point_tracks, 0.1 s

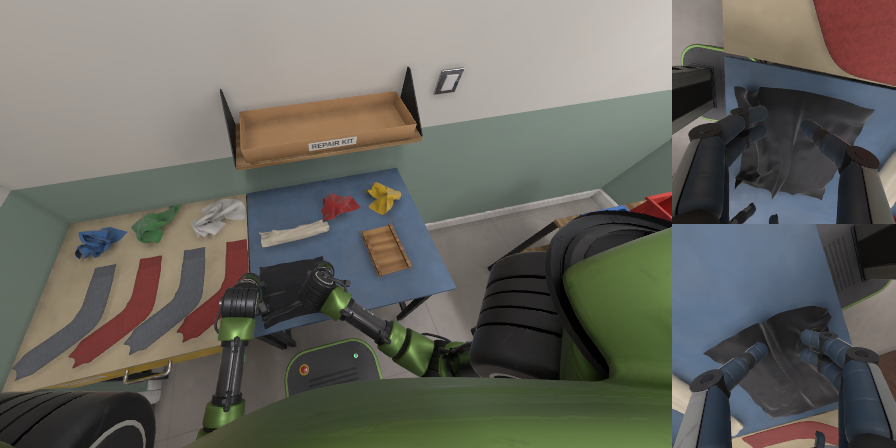R -46 217 827, -5 51 86, -17 84 -51, 36, tips 0 -27 146, 12 27 147, -12 25 146. L -246 251 804, 1 53 85, -31 -81 50, 36, tips 0 27 145, 12 -26 147, -12 -26 147. Base. Camera 1669, 0 -53 -85
0: (321.7, 275.3, 0.724)
1: (323.3, 278.8, 0.841)
2: (320.0, 294.9, 0.812)
3: (0.000, -0.027, 0.146)
4: (0.012, 0.027, 0.147)
5: (-0.012, 0.025, 0.146)
10: (249.6, 287.6, 0.702)
11: (259.6, 290.5, 0.818)
12: (262.2, 306.7, 0.790)
13: (0.000, 0.027, 0.145)
14: (0.012, -0.026, 0.147)
15: (-0.012, -0.026, 0.147)
base: (0.000, 0.000, 0.000)

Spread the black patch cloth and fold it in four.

0: (321.8, 271.3, 0.731)
1: (322.1, 275.2, 0.848)
2: (321.8, 291.4, 0.819)
3: (0.000, -0.028, 0.146)
5: (-0.012, 0.026, 0.147)
10: (249.8, 283.5, 0.709)
11: (259.9, 286.9, 0.825)
12: (262.4, 302.7, 0.797)
14: (0.012, -0.027, 0.147)
